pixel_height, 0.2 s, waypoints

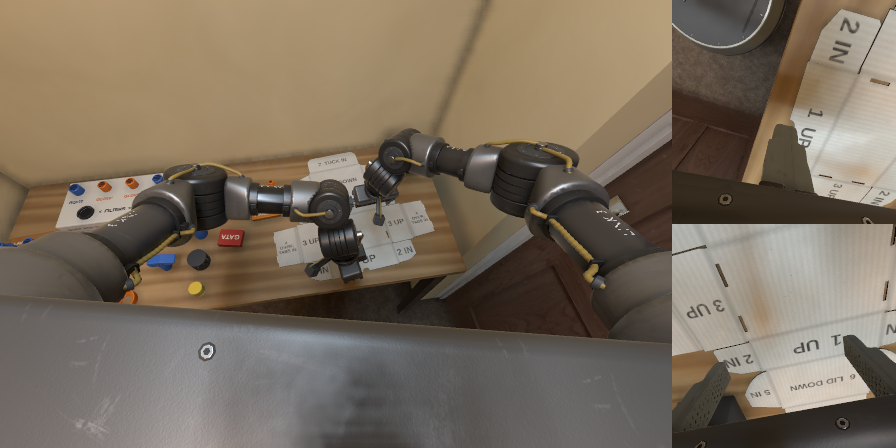R 97 724 449, -6 97 23, -97 0 -24, 110. L 41 724 249, 17 98 4, -25 1 97, 0. Base. Head 4 62. Camera 833, 0 88 47, 100 0 0

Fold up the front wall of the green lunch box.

R367203109 L353268110501501500500 B500500500 E500500
